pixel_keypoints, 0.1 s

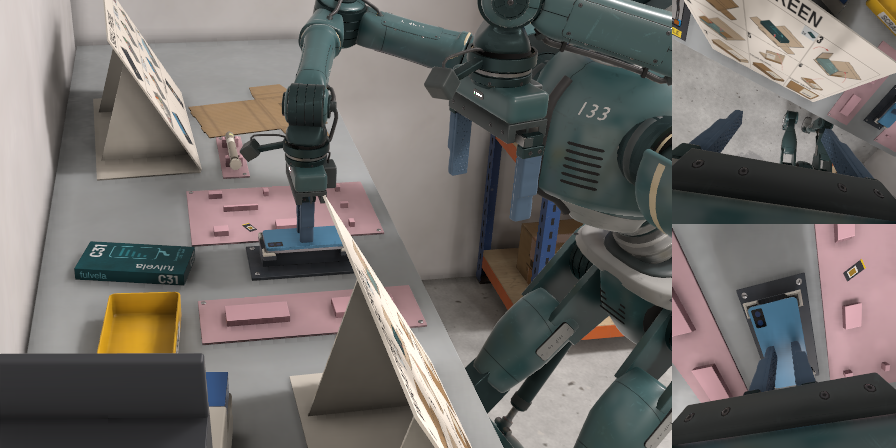R -48 9 1547, -3 88 48, -18 -47 86, 21. L 164 -42 1064, -2 88 47, -43 -43 79, 110. Base. Camera 1570, 2 -88 -47

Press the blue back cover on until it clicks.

R469413504470527503466506505 L660283500617407500684479500 B500500500
